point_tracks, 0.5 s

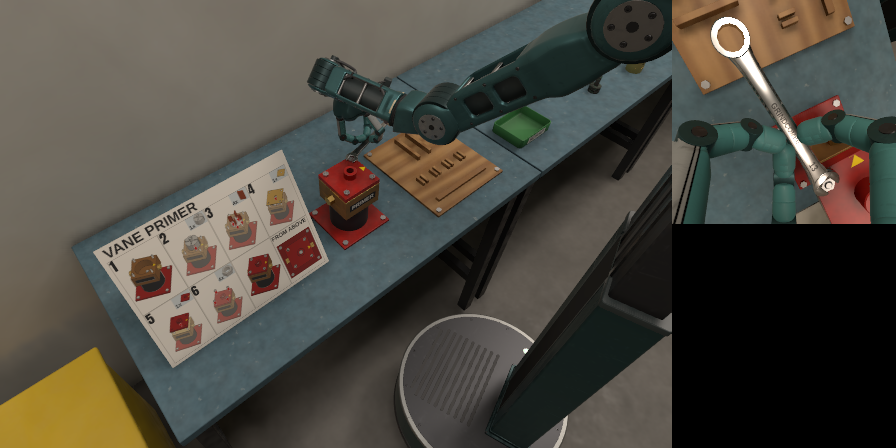R 78 -210 1168, 35 64 69, -25 77 -59, 7, tips 0 -8 135, 18 10 137, -7 4 136. Base. Camera 950, -2 -62 -78
0: (350.5, 99.4, 1.086)
1: (367.4, 135.1, 1.176)
2: (365.2, 142.4, 1.160)
3: (0.000, -0.008, 0.135)
4: (0.018, 0.010, 0.137)
5: (-0.007, 0.004, 0.136)
base: (0.000, 0.000, 0.000)

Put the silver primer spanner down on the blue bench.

0: (358.8, 99.7, 1.084)
1: (374.7, 139.8, 1.164)
2: (370.9, 144.7, 1.154)
3: (0.000, -0.007, 0.135)
4: (0.012, 0.007, 0.133)
5: (-0.003, 0.002, 0.133)
